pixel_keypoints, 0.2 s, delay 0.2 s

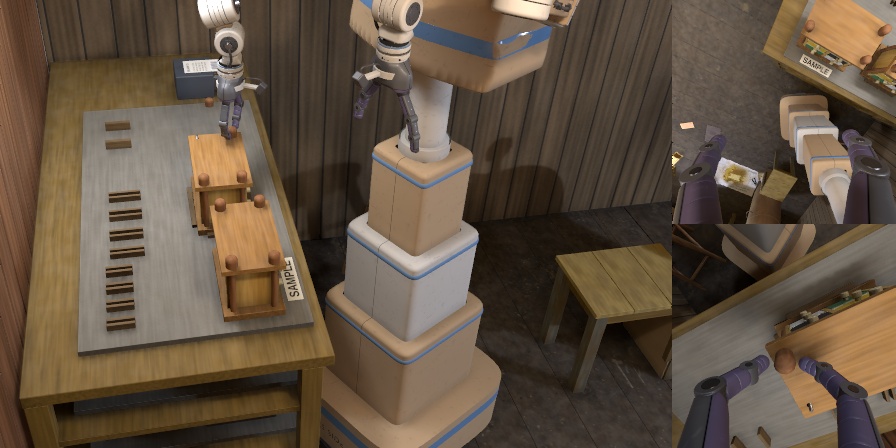R -252 -229 1980, -6 79 61, -27 58 -77, 32, tips 0 -25 146, 0 24 147. L 93 -178 1528, -4 79 61, -67 -48 57, 126, tips 0 75 146, 0 -74 147. Base. Camera 1205, 4 -79 -61

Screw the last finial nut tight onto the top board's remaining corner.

R392271493400329495390348492t500496500i500504500 L554269500 B500500500
